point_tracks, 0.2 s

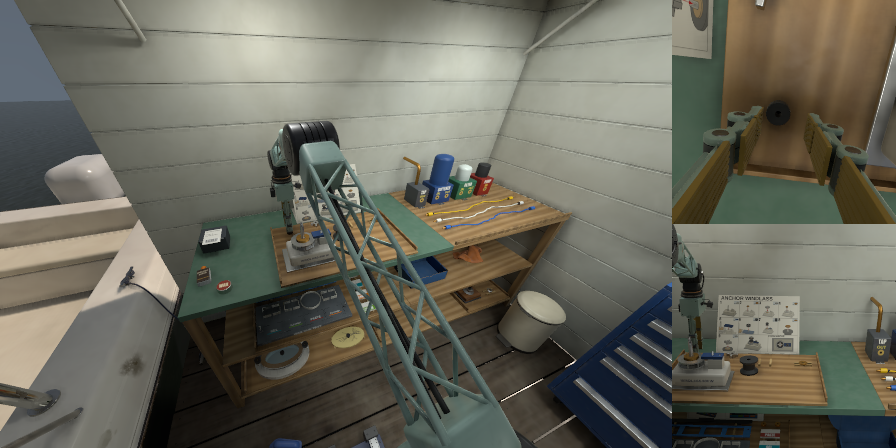R -248 1 1163, 0 84 54, 33 51 -79, 51. Base. Camera 722, 0 -83 -55
0: (284.4, 202.6, 1.098)
1: (286.2, 219.7, 1.191)
2: (288.4, 226.8, 1.135)
base: (0.000, 0.000, 0.000)

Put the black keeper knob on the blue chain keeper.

0: (284.6, 203.3, 1.101)
1: (286.3, 220.2, 1.195)
2: (288.6, 227.4, 1.138)
